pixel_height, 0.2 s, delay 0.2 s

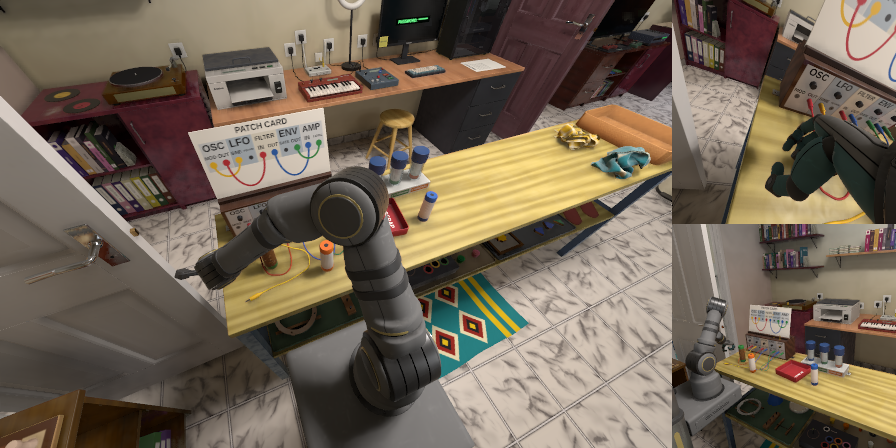R -292 609 332, -30 95 -7, 5 9 99, 10, tips 14 23 91, 14 56 92, 6 37 62. Base. Camera 669, 0 77 64, 100 0 0

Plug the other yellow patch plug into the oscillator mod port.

R247284043507457502499t500500500i500500500m500500500 B500500500
